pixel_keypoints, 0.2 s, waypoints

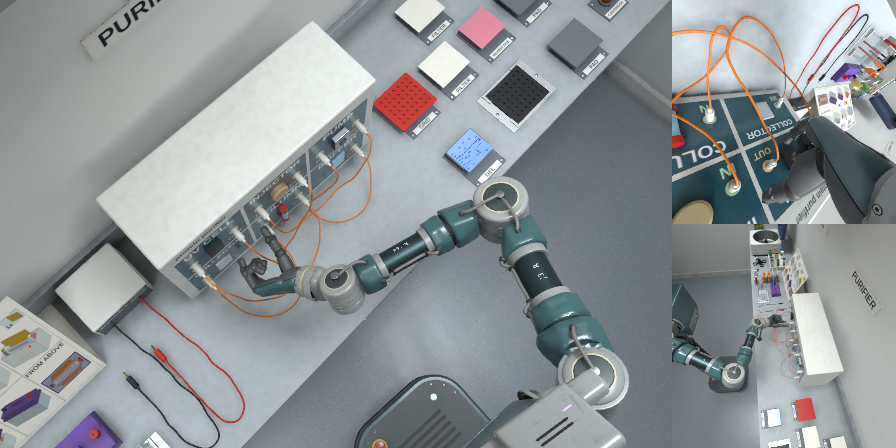R -165 52 1315, -63 -71 31, -58 70 42, 51, tips 15 -2 125, 16 85 123, 6 42 78, -10 40 66, -21 39 59. Base. Camera 1483, 1 -28 -96

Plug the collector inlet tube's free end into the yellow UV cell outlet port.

R470640463444550471422591470t500499500i500495495m500502496r500500500l500500500
